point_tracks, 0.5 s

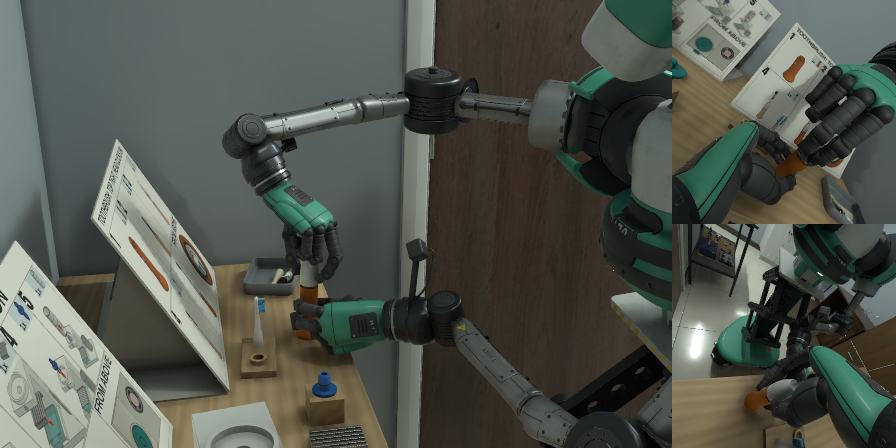R -39 69 1140, -3 94 34, 90 17 -39, 27, tips 15 25 124, 24 67 125, 6 67 125, -10 40 66, -21 39 59. L -40 124 1154, -55 -7 83, 82 -20 53, 20, tips 13 -27 124, 22 -62 125, 4 -62 125, -10 -43 56, -22 -42 51. Base. Camera 562, -1 -94 -34
0: (310.8, 192.7, 1.100)
1: (295.7, 265.5, 1.149)
2: (323.4, 271.5, 1.131)
3: (0.015, 0.025, 0.124)
4: (0.024, 0.067, 0.125)
5: (0.006, 0.067, 0.125)
6: (-0.010, 0.040, 0.066)
7: (-0.021, 0.039, 0.059)
10: (354.1, 318.4, 1.054)
11: (319.9, 301.0, 1.164)
12: (297.9, 307.8, 1.143)
13: (0.013, -0.027, 0.124)
14: (0.022, -0.062, 0.125)
15: (0.004, -0.062, 0.125)
16: (-0.010, -0.043, 0.056)
17: (-0.022, -0.042, 0.051)
base: (0.000, 0.000, 0.000)

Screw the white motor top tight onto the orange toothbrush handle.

0: (310.3, 192.9, 1.100)
1: (297.4, 266.1, 1.148)
2: (320.8, 271.2, 1.133)
4: (0.024, 0.059, 0.125)
5: (0.006, 0.059, 0.125)
6: (-0.010, 0.041, 0.065)
10: (353.7, 319.9, 1.055)
11: (315.6, 303.8, 1.161)
12: (301.7, 308.1, 1.148)
13: (0.013, -0.065, 0.106)
14: (0.020, -0.041, 0.116)
15: (0.005, -0.042, 0.116)
17: (-0.022, -0.042, 0.050)
